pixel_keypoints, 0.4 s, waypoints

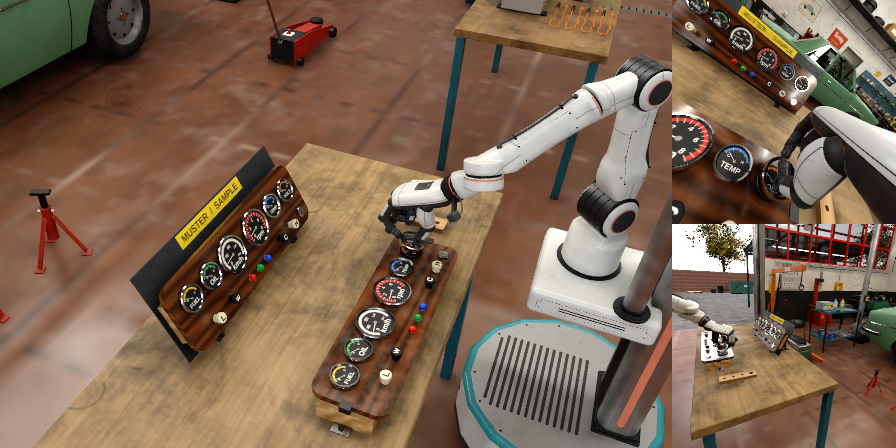R 163 36 1612, -13 73 67, -87 -40 27, 0, tips 24 55 154, 26 78 156, 9 64 89, -14 61 79, -31 60 72. Base. Camera 1114, 3 -78 -62

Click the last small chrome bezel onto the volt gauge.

R574469503t501505498i501496498m500500500r500500500l501500500 B500500500
